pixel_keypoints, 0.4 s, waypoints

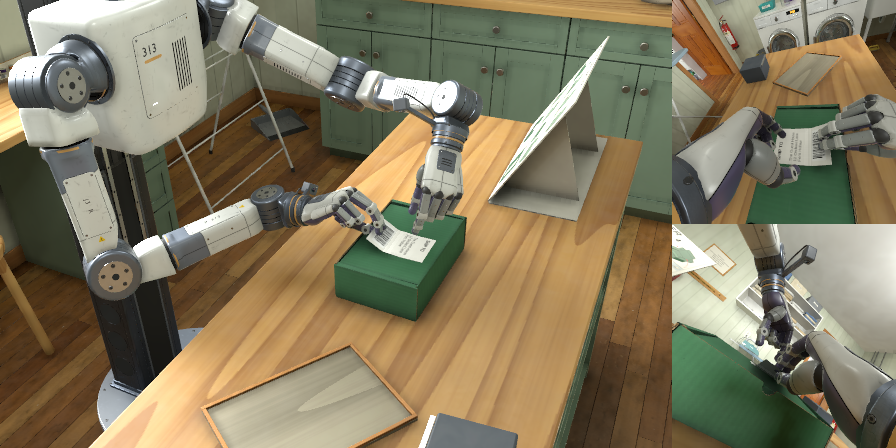R 76 10 1310, 79 60 -12, 42 -66 -62, 0, tips 15 42 124, 23 53 124, 6 52 126, -10 43 56, -22 41 51. L 146 -11 1289, -31 79 52, 0 -55 84, 31, tips 15 -15 124, 15 -78 126, 6 -44 74, -10 -40 66, -22 -39 59. Base. Camera 1624, -3 -84 -55

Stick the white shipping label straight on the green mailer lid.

R489449500t501509497i499494498m499494497r500500500l501499501 L597441500570509502574534498t500501500i500500500m500500500r500500500l500500500 B500500500
